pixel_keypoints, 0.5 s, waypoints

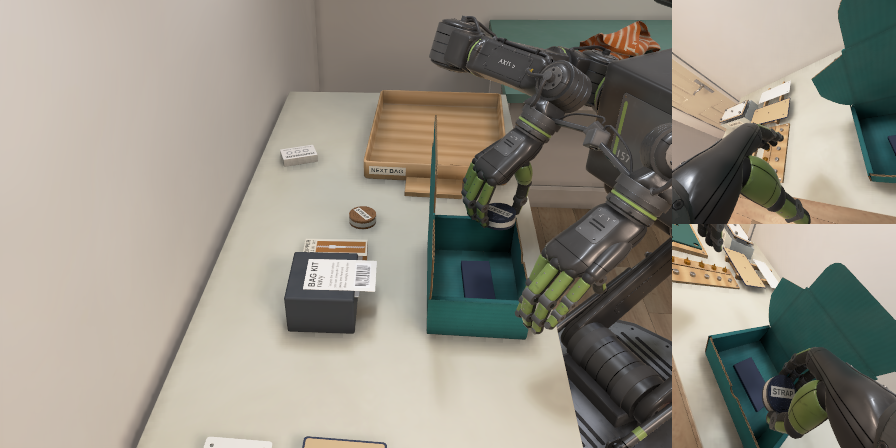R 269 -18 1060, 4 81 59, -92 27 -30, 48, tips 15 14 124, 21 77 125, 4 77 125, -12 71 121, -27 73 109. L 291 96 822, 4 81 58, 92 -26 30, 96, tips 15 12 123, 21 -106 124, 4 -106 125, -13 -107 122, -28 -104 102. Base. Camera 748, -4 -81 -58

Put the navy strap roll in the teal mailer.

R668404505673491502645505506t501514498i499491499m500494499l500500500 L740496501760590500687629501 B500500500
